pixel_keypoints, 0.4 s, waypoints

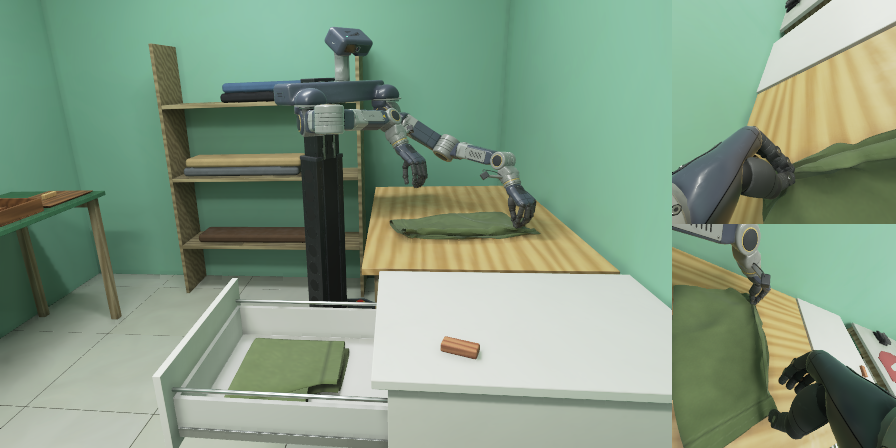R 277 -150 1613, -3 93 36, 74 26 -62, 37, tips 15 21 125, 21 73 125, 4 73 125, -12 73 122, -28 75 109. L 642 0 1590, 4 95 31, -35 -27 89, 0, tips 16 -39 125, 21 -50 126, 6 -50 126, -13 -47 122, -27 -49 109. Base. Camera 747, -4 -95 -30

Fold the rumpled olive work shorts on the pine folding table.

R579387500t500500500i500501500m500501500r500500500l500500500 L686454488680501488684504488t503467484i498519491m499510495r500500500l499499500
